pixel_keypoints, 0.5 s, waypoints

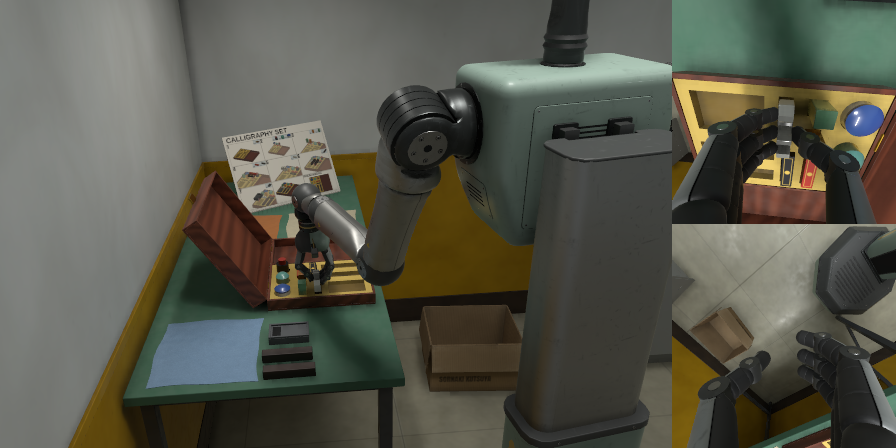R 533 30 1539, 4 91 42, -46 39 -80, 30, tips 0 -25 145, 23 23 147, 0 23 146, -23 23 146. L -53 141 1554, 10 89 44, -99 11 0, 11, tips 0 16 145, 23 -14 146, 0 -13 146, -23 -13 146. Base. Camera 858, -4 -90 -42

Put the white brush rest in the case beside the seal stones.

R698454500694510498691520502t500500500i500500499m500500500r500499499 L476519501477577501484576501t500489496i500506498m500509497r500507497 B500500500
